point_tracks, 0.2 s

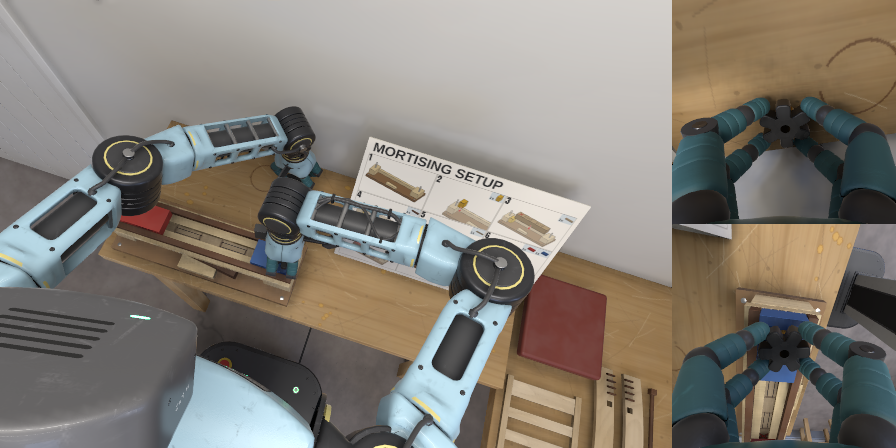R -98 63 859, -10 40 91, -13 90 -41, 23, tips 19 -19 130, 19 20 131, -19 20 131, -19 -20 130. L -92 -114 1040, -5 28 96, -88 -47 9, 25, tips 20 22 130, 19 -20 130, -19 -20 130, -19 18 129. Base. Camera 1757, 8 -36 -93
0: (284.8, 231.8, 0.750)
1: (286.8, 245.3, 0.868)
2: (282.9, 265.9, 0.850)
3: (0.019, -0.019, 0.130)
4: (0.019, 0.020, 0.131)
5: (-0.019, 0.020, 0.131)
6: (-0.019, -0.020, 0.130)
10: (294.2, 152.8, 0.925)
11: (287.6, 170.3, 1.042)
12: (304.3, 179.2, 1.038)
13: (0.020, 0.022, 0.130)
14: (0.019, -0.020, 0.130)
15: (-0.019, -0.020, 0.130)
16: (-0.019, 0.018, 0.129)
base: (0.000, 0.000, 0.000)

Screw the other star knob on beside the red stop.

0: (285.3, 231.8, 0.751)
1: (286.6, 249.2, 0.866)
2: (284.0, 262.6, 0.854)
3: (0.018, -0.007, 0.125)
4: (0.020, -0.003, 0.121)
5: (-0.019, -0.004, 0.120)
6: (-0.018, 0.002, 0.121)
10: (294.0, 152.2, 0.922)
11: (290.4, 171.4, 1.039)
12: (301.2, 177.2, 1.036)
13: (0.019, 0.013, 0.127)
14: (0.019, -0.007, 0.125)
15: (-0.019, -0.007, 0.125)
16: (-0.019, 0.009, 0.127)
